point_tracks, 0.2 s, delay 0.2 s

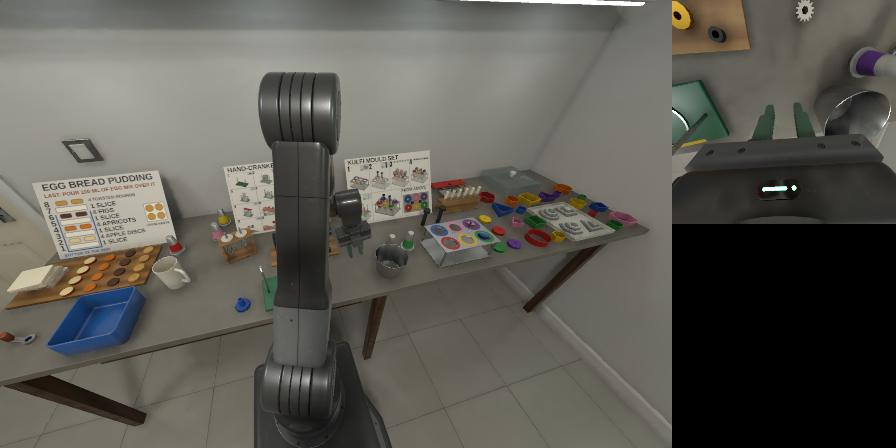R 70 102 806, 14 73 67, 95 -28 11, 27. Base. Camera 685, 0 -76 -65
0: (351.5, 227.4, 0.726)
1: (348.3, 253.3, 0.803)
2: (360.7, 249.5, 0.808)
base: (0.000, 0.000, 0.000)

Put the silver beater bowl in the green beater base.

0: (352.0, 217.0, 0.698)
1: (348.8, 244.9, 0.775)
2: (361.5, 240.9, 0.780)
